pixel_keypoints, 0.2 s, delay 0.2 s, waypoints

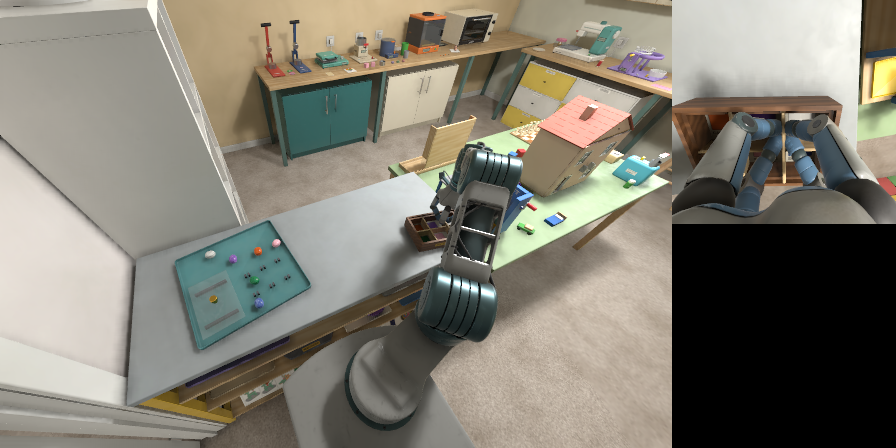R 414 -21 970, 1 66 76, 85 40 -36, 7, tips 0 -14 156, 12 0 157, 0 12 157, -14 0 157. Base. Head -25 49. Camera 1564, 0 -66 -75

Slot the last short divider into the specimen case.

R615458507603491503607493508t500509495i482499489m501483490r518499489 B500500500 E502500
